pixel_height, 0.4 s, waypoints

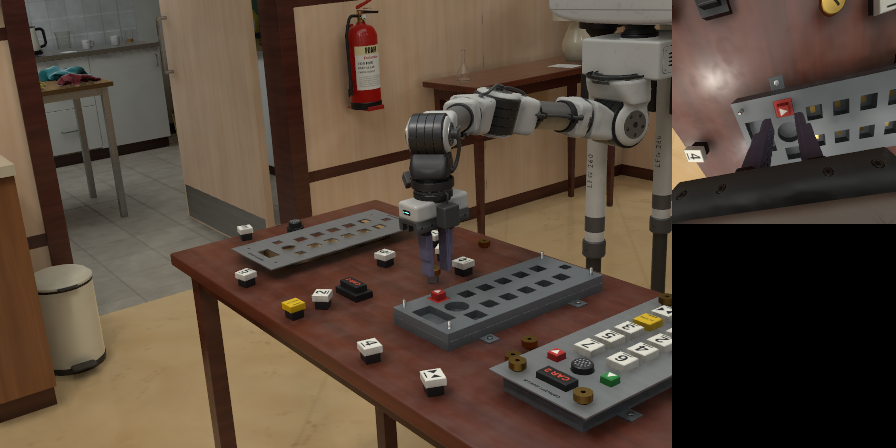R 129 496 1290, 1 100 1, 83 -1 56, 27. Base. Camera 585, -2 30 95, 100 8 0

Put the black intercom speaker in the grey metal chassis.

R436259098500500500500
